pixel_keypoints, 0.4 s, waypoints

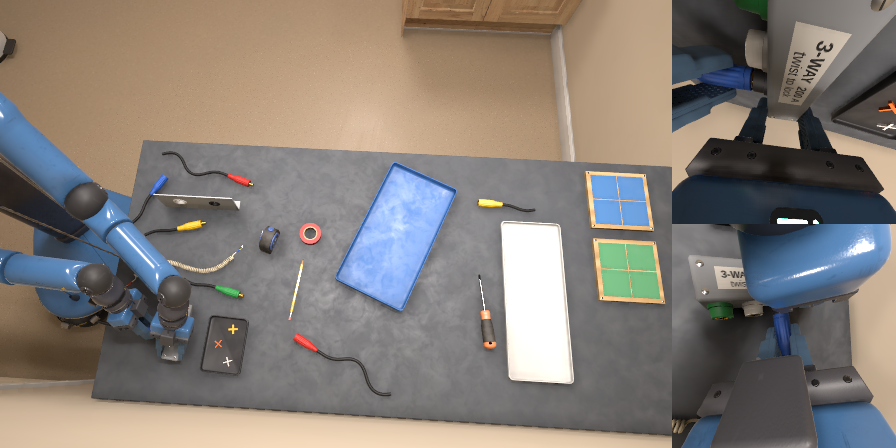R -498 284 1233, 31 69 65, -8 70 -71, 20. L -434 336 1218, -23 79 57, 97 21 10, 44. Base. Camera 1297, -1 -30 -95

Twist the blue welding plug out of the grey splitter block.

R288614505315652495312661506 L337643500346691500326685501 B500500500
